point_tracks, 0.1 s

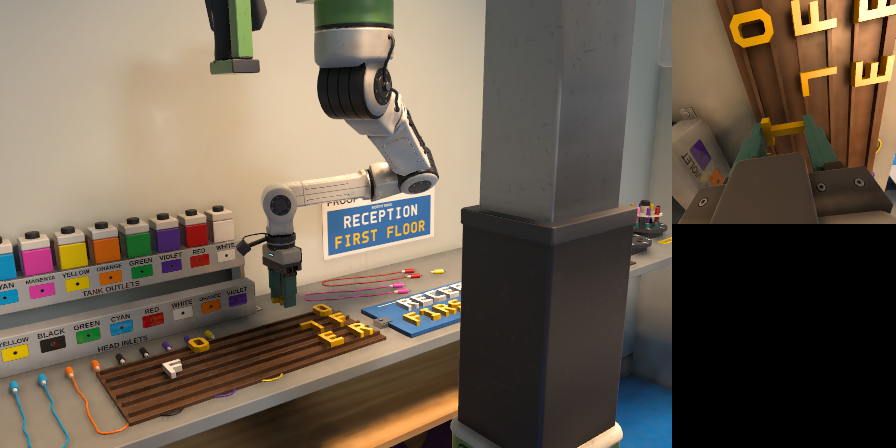R -121 170 1345, 2 97 23, 57 17 -80, 49. Base. Camera 1406, -2 -97 -23
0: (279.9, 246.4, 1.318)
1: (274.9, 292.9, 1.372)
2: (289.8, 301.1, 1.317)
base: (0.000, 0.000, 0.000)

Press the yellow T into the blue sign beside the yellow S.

0: (305.5, 242.3, 1.349)
1: (300.8, 288.5, 1.399)
2: (314.1, 295.1, 1.352)
